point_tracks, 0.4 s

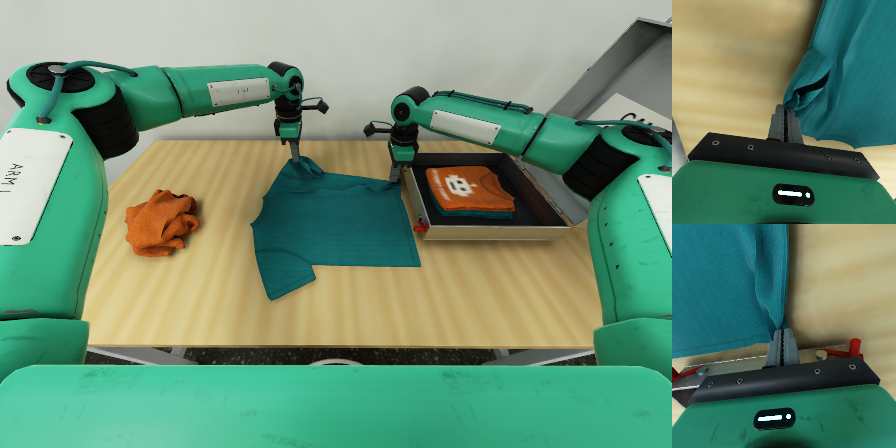R 177 -145 690, 1 64 77, 0 -77 64, 2. L -124 -208 697, 0 64 77, 1 77 -64, 3. Base. Head 0 50. Camera 480, 0 -64 -77
0: (401.2, 140.0, 0.598)
1: (393.1, 178.3, 0.683)
2: (392.0, 173.8, 0.697)
10: (289.2, 117.4, 0.605)
11: (294.9, 158.2, 0.690)
12: (295.6, 154.0, 0.704)
base: (0.000, 0.000, 0.000)
head: (0.002, 0.874)

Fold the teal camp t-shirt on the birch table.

0: (400.6, 140.3, 0.605)
1: (392.7, 178.0, 0.690)
2: (391.7, 173.9, 0.703)
10: (290.8, 121.2, 0.627)
11: (296.1, 160.0, 0.713)
12: (296.7, 156.3, 0.726)
